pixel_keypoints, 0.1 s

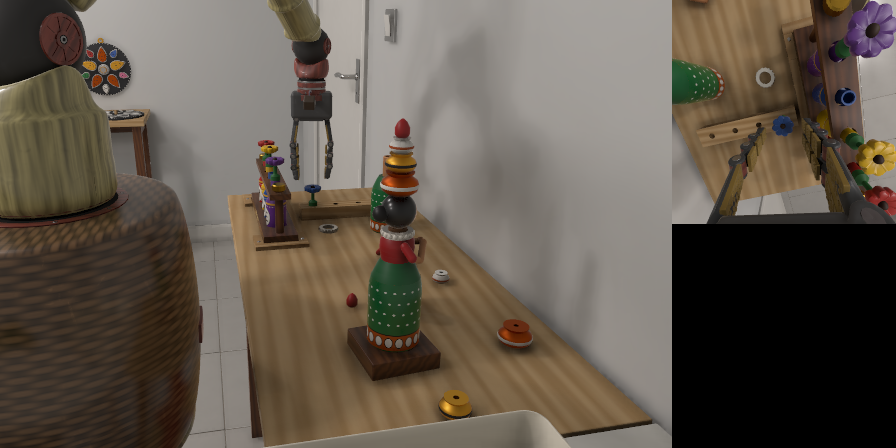R -56 -127 1348, -1 94 33, -100 0 -3, 58. Camera 450, 1 -94 -34

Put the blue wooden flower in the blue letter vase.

R475345501492421500459421501
